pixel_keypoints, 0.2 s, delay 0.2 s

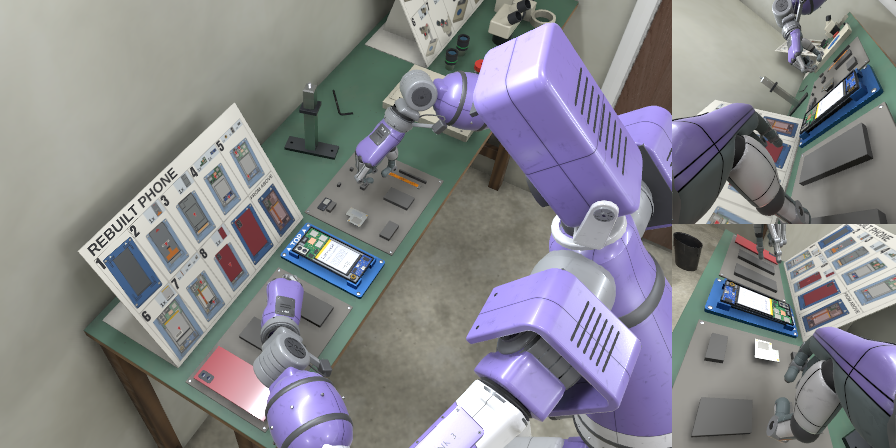R 88 -95 1481, 1 63 78, -85 42 -33, 12, tips 17 27 105, 18 64 106, 6 43 73, -10 40 65. L -103 149 1277, -26 14 95, -18 96 -19, 55, tips 15 1 125, 15 -94 126, 6 -44 74, -10 -40 66. Base. Camera 1159, 0 -61 -79

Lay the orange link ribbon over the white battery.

R546346534546401533540409532t501508498i502492498m500500499r500500499 L457612500441643500449589500i500500500m500500500r500500500 B500500500
